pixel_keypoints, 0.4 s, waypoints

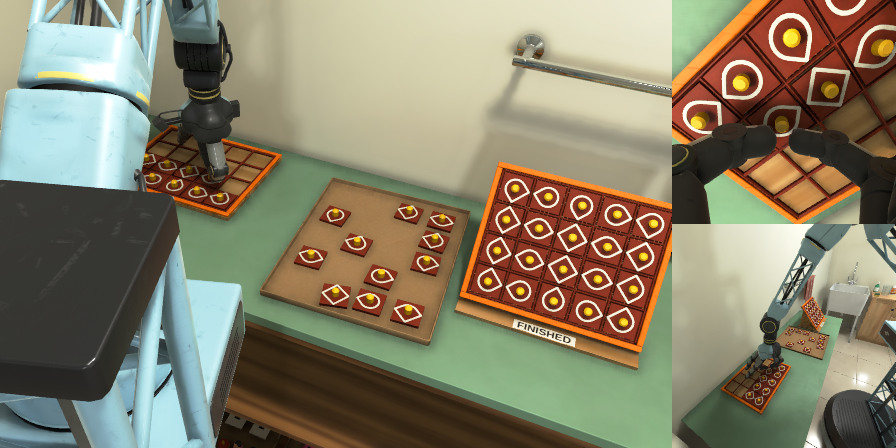R -259 -114 1260, -8 72 69, -42 -65 63, 10, tips 0 -19 158, 30 117 164, 0 14 160, -30 112 167. Camera 772, 4 -76 -64

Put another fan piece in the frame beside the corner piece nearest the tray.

R417352466424434466417416473t500495500i500507494m500507500r500513491
